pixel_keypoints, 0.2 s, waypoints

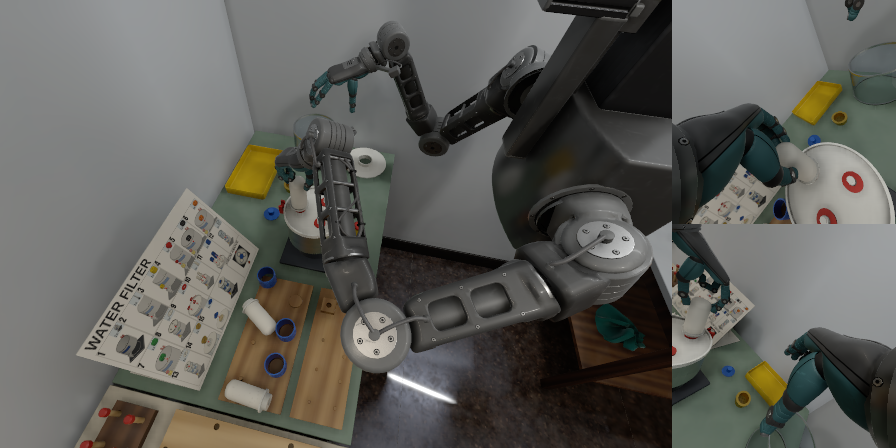R -7 -341 871, -28 58 76, -94 -3 -33, 96, tips 15 -12 123, 21 106 124, 4 106 125, -13 107 122. L -97 -107 772, -3 57 82, 83 48 -30, 38, tips 16 -21 124, 24 -74 125, 6 -74 125, -10 -40 63. Base. Camera 1638, 3 -57 -82

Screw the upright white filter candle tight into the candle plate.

R509262500t500500500r500500500 L458381499465445498458428502t500489498i500505500m500506499r500500497 B500500500
